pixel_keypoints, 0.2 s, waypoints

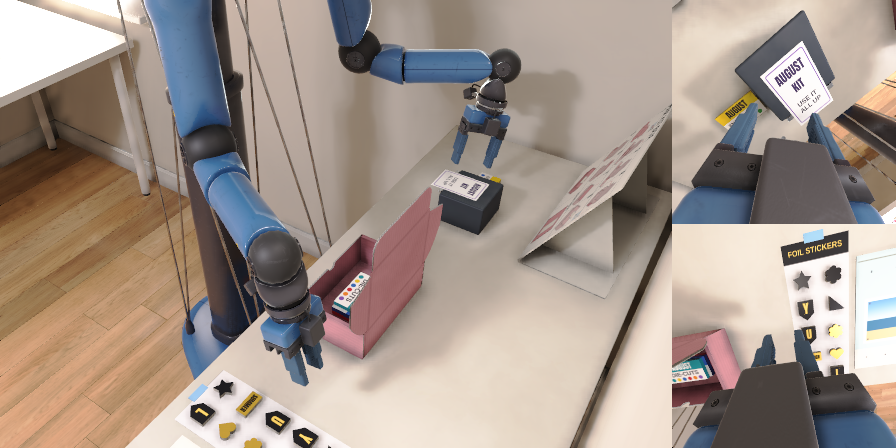R -47 231 1003, 17 83 53, -56 53 -64, 30. L 319 -151 1468, -21 87 46, -96 -10 -25, 72. Base. Camera 937, 0 -77 -64

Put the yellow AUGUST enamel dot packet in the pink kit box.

R456630500480699500462730500 L653327507619395507656404504
